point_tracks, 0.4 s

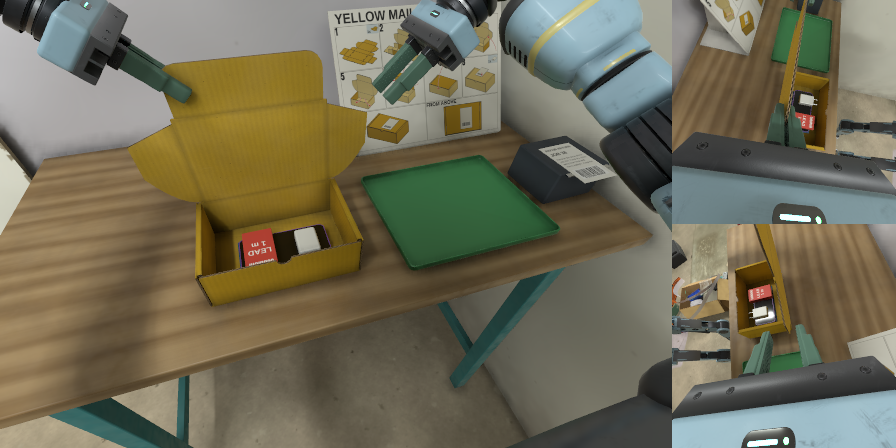R 77 -205 484, -68 64 36, -29 -68 67, 33. L -197 -169 402, 67 33 67, 29 71 -64, 2. Base. Head -17 46. Camera 1256, 0 -69 -72
0: (450.2, 17.8, 0.441)
1: (393.5, 94.5, 0.466)
2: (379.5, 80.5, 0.502)
10: (59.4, 14.6, 0.322)
11: (177.9, 91.9, 0.395)
12: (178.3, 84.0, 0.409)
base: (0.000, 0.000, 0.000)
head: (-0.295, 0.802)

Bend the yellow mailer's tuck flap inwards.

0: (450.1, 17.8, 0.441)
1: (393.4, 94.4, 0.466)
2: (379.4, 80.4, 0.502)
10: (54.2, 42.7, 0.302)
11: (180.1, 105.6, 0.393)
12: (178.3, 91.4, 0.401)
head: (-0.294, 0.803)
